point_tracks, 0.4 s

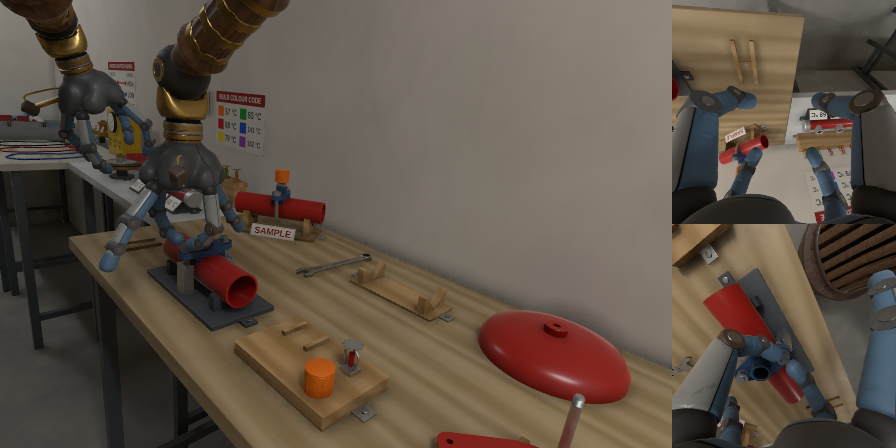R -260 39 698, -9 95 28, -87 -22 45, 13, tips 0 -16 163, 136 0 165, 1 17 162, -133 0 168. L -494 -164 917, 9 77 63, -100 9 3, 110, tips 0 65 179, 64 0 179, 0 -65 179, -65 0 178. Base. Camera 1238, 9 -95 -29
0: (183.2, 176.6, 0.664)
1: (190.8, 247.8, 0.691)
2: (177.5, 243.1, 0.706)
3: (0.000, -0.016, 0.163)
4: (0.136, 0.000, 0.165)
5: (0.001, 0.017, 0.162)
6: (-0.133, 0.000, 0.168)
10: (91.6, 99.3, 0.841)
11: (88.5, 153.4, 0.919)
12: (144.6, 147.7, 0.915)
13: (0.000, 0.065, 0.179)
14: (0.064, 0.000, 0.179)
15: (0.000, -0.065, 0.179)
16: (-0.065, 0.000, 0.178)
base: (0.000, 0.000, 0.000)

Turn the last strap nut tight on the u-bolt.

0: (182.9, 176.6, 0.666)
1: (183.1, 247.3, 0.691)
2: (185.1, 243.3, 0.710)
3: (0.000, -0.010, 0.158)
4: (0.123, 0.000, 0.173)
5: (0.000, 0.006, 0.156)
6: (-0.129, 0.000, 0.171)
10: (91.6, 99.3, 0.841)
11: (88.3, 153.3, 0.918)
12: (144.7, 147.7, 0.914)
13: (0.000, 0.064, 0.179)
14: (0.065, 0.000, 0.179)
16: (-0.065, 0.000, 0.179)
